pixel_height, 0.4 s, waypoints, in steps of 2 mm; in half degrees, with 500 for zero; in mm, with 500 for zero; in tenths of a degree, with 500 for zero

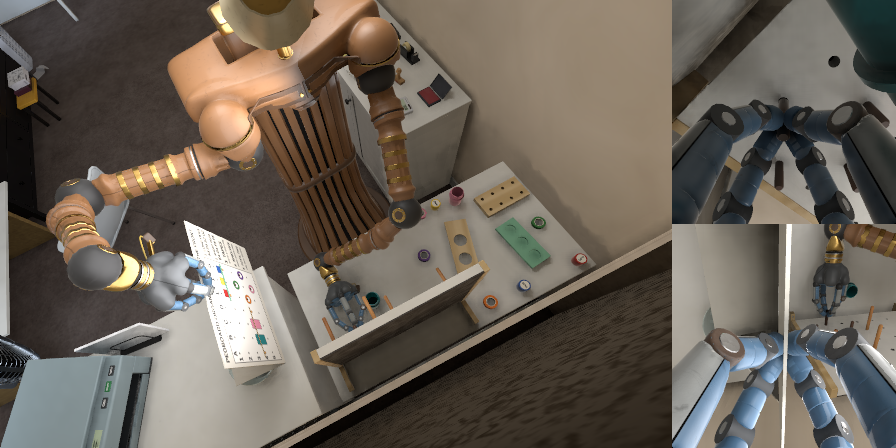R -473 790 209, 19 98 10, 93 -15 -33, 3, tips 0 -10 178, 12 0 178, 0 12 178, -11 0 178. L -141 1282 170, 44 -1 -90, 89 6 44, 8, tips 0 13 178, 13 0 179, 0 -15 179, -14 0 179. Base. Camera 2141, -15 90 41, 99 17 0

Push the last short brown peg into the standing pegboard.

R203286676500500500497t499516490i483489489m491481488r520505487 L357328429500500500492t500498499i493498496m500506496r507499497 B500500500
